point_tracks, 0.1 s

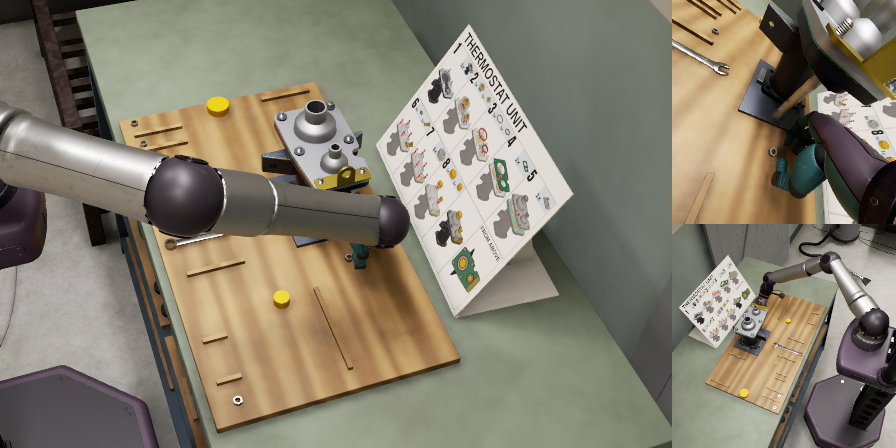R 34 48 1652, -5 66 75, -10 -75 65, 10, tips 17 29 106, 18 65 108, 7 44 74, -10 40 66, -22 39 59. Base. Camera 2104, 5 -66 -75
0: (359.8, 204.0, 1.562)
1: (356.1, 258.4, 1.642)
2: (354.0, 244.6, 1.662)
3: (0.017, 0.029, 0.106)
4: (0.018, 0.065, 0.108)
5: (0.007, 0.044, 0.074)
6: (-0.010, 0.040, 0.066)
7: (-0.022, 0.039, 0.059)
base: (0.000, 0.000, 0.000)

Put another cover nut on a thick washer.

0: (359.2, 204.4, 1.563)
1: (355.6, 258.7, 1.644)
2: (353.6, 244.9, 1.663)
7: (-0.021, 0.039, 0.059)
